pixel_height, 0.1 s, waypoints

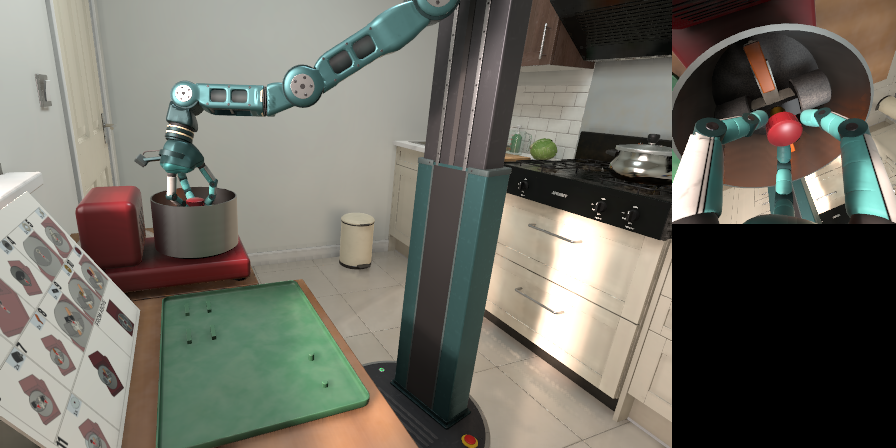R -339 263 942, 12 96 25, 40 -28 87, 45, tips 0 -30 152, 27 16 153, -27 15 153. Base. Camera 445, 1 31 95, 100 -4 0

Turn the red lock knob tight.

R194200181500499499504t500498500i500500500m498501500 B500500499
